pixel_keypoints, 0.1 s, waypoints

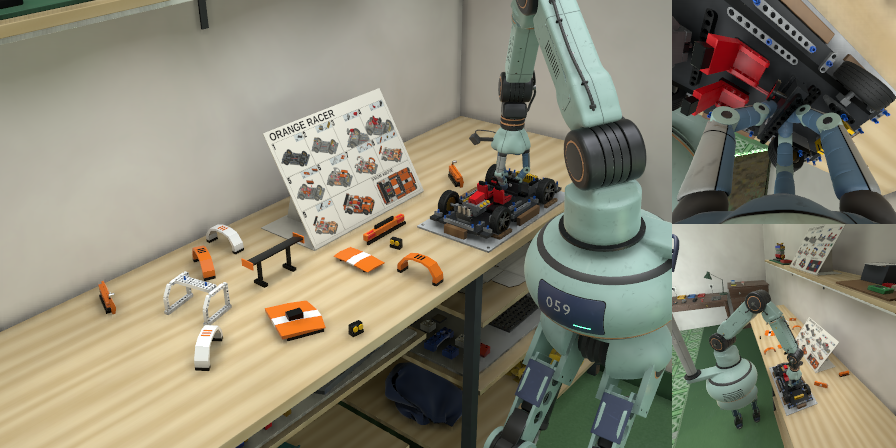R 438 -106 2069, 2 90 44, 62 -36 69, 7, tips 0 -17 146, 3 7 144, -7 6 143. Base. Camera 928, -5 -89 -45

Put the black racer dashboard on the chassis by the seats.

R673372500666441499673434502t500525485i476481478m523485481 B501500500
